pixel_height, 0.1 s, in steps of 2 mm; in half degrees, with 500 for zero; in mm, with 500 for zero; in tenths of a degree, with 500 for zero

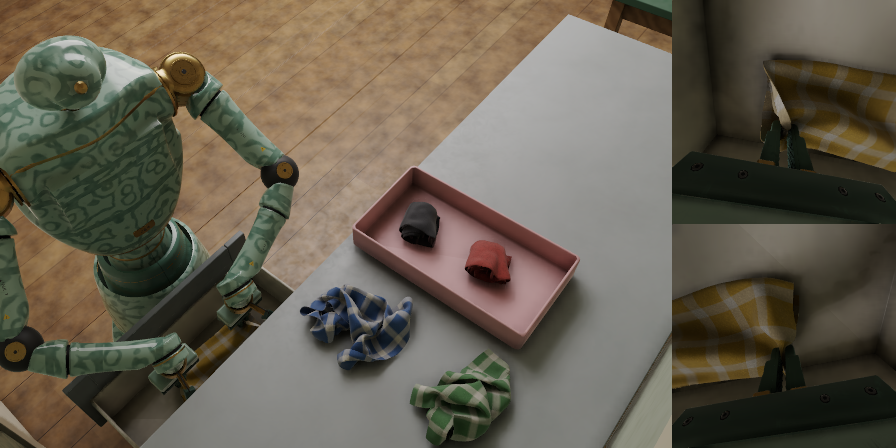R -469 1434 604, -14 98 11, -65 -1 -76, 6. L -330 1434 765, -13 98 12, -65 0 -76, 11. Base. Camera 2047, -5 80 60, 100 6 0

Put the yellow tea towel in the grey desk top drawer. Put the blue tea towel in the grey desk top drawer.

R179380300501500501501 L240320301502500502495 B500500500
